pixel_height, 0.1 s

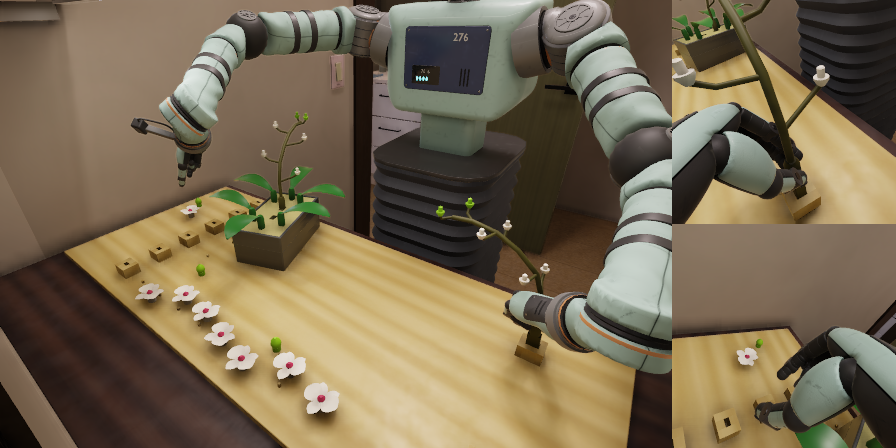R -324 290 732, -38 92 4, 1 -4 100, 17, tips 13 19 105, 12 61 105, 6 36 62. L 282 399 400, 43 82 38, 72 -5 -69, 8, tips 13 -28 105, 20 -47 106, 5 -50 105. Base. Camera 474, -1 49 87, 100 3 0

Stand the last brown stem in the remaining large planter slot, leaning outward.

R185176184500500500501t500500500i500500500m500500500 L538315090500500500492t502485495i498508497m500507497 B500500500
